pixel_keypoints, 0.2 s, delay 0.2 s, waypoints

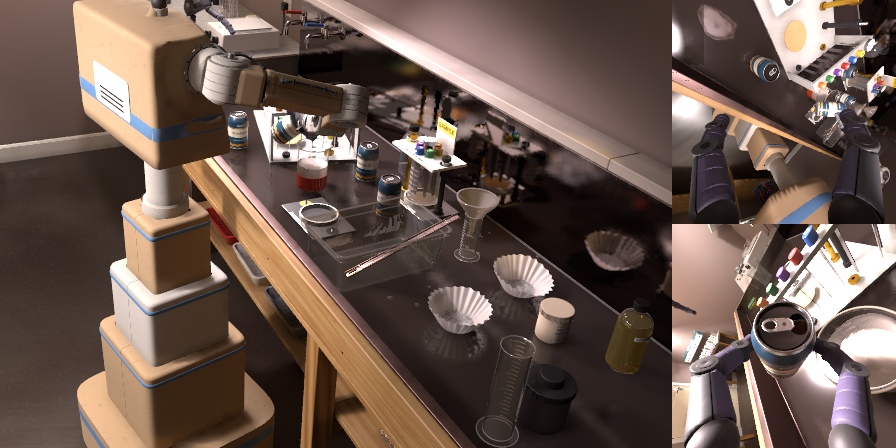R -114 -301 2201, -32 -12 94, 59 75 29, 57, tips 0 -38 146, 0 35 146. L -395 -589 2357, 39 90 20, 88 -30 -38, 126, tips 0 74 146, 0 -74 147. Base. Camera 1059, 7 -86 -50

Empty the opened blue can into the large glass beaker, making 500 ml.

R477356503459336500468363500t500522495i500467490 L361171500395211500358237500t500500500i500500500 B500500500
